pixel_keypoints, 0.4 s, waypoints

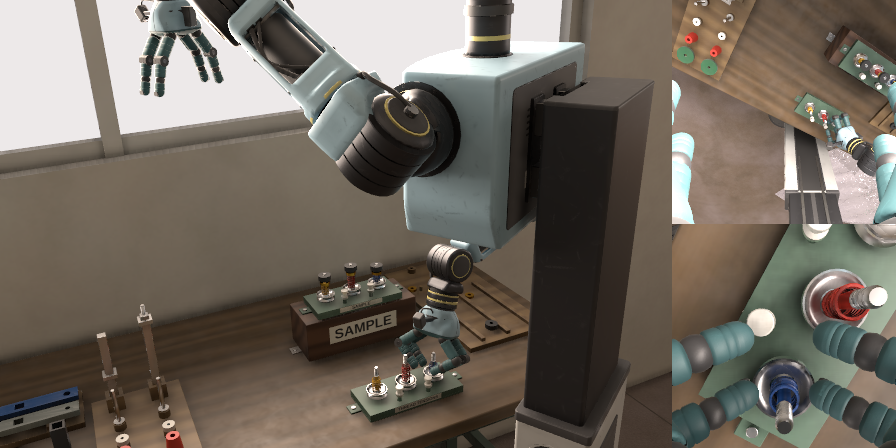R 175 290 1232, -19 98 5, -80 -19 57, 27, tips 19 -22 109, 19 21 109, -19 22 109, -19 -22 109. L -264 -246 1101, 5 93 37, 59 -33 73, 112, tips 19 66 131, 19 -66 131, -19 -66 131, -19 66 131. Base. Camera 777, -5 -93 -37

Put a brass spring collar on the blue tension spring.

R605605508605700508582688510t500500500i500500500m500500500r500500500 L337177500 B500500500
